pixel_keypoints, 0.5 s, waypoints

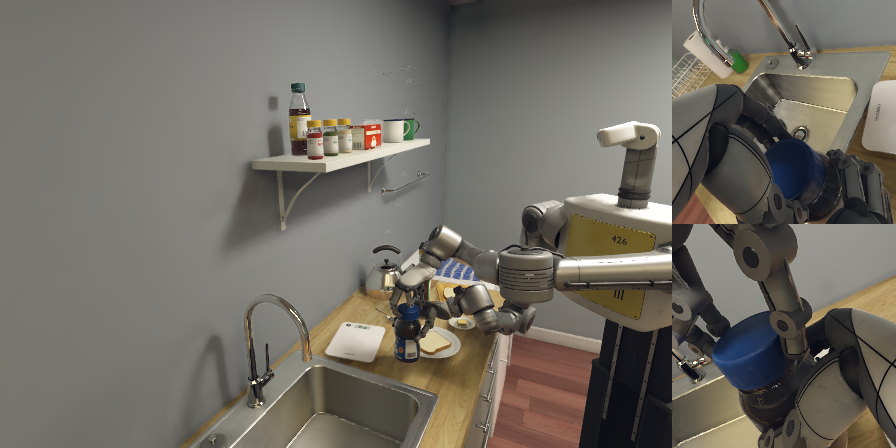R 214 324 1159, -69 65 -31, -56 -20 81, 68, tips 12 8 134, 25 92 135, 7 94 135, -11 91 131. L 216 256 1143, 3 96 27, 90 -14 41, 59, tips 12 -13 134, 26 -88 135, 7 -88 135, -11 -46 60. Camera 1697, -4 -96 -27

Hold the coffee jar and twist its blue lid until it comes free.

R593615499578665504561649494t497533495i499481498m501488498r501494500 L572570500583621501559630500t500501500i500499500m500499500r500501500
